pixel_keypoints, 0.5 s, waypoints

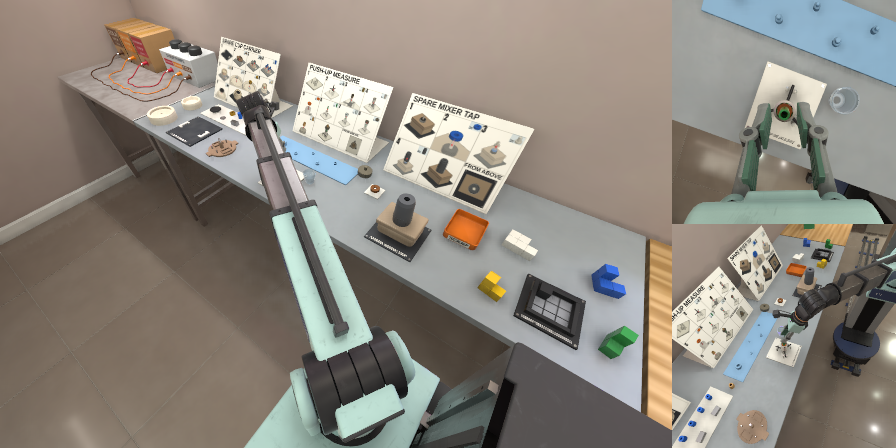R -210 -269 1025, 11 26 96, 97 18 -16, 29. Camera 742, 0 -66 -75

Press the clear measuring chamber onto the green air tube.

R448357484445384489469388483
